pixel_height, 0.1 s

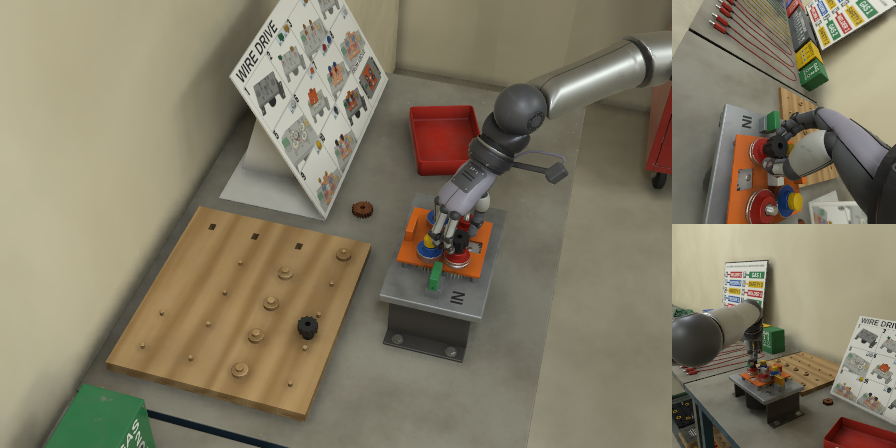R 181 924 918, 1 100 0, -81 1 -58, 34, tips 12 16 104, 20 62 105, 6 63 105, -8 33 55. Base. Camera 1075, 0 70 71, 100 -1 0

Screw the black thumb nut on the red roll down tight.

R458236151499437501500t500501500i500499500m500499500r500500500 B500500500
